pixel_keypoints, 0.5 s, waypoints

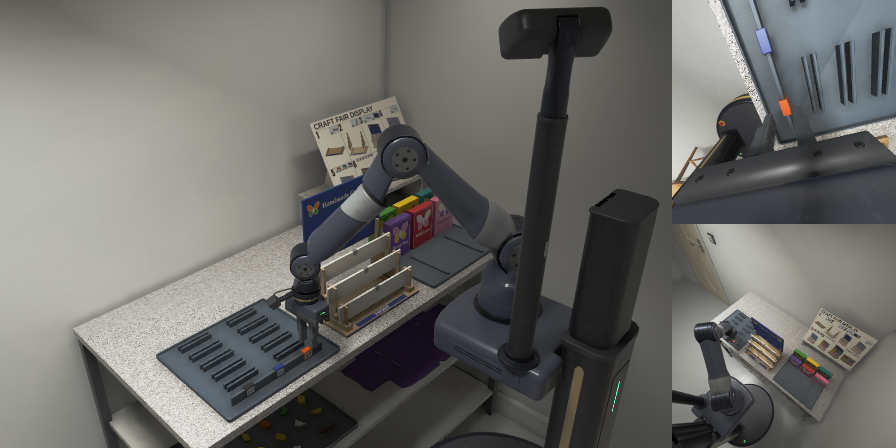R -69 285 1521, 1 89 45, -70 -32 64, 28. Base. Camera 1821, -2 -89 -46

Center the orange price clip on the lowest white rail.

R468617499476683500463670500 B500500500
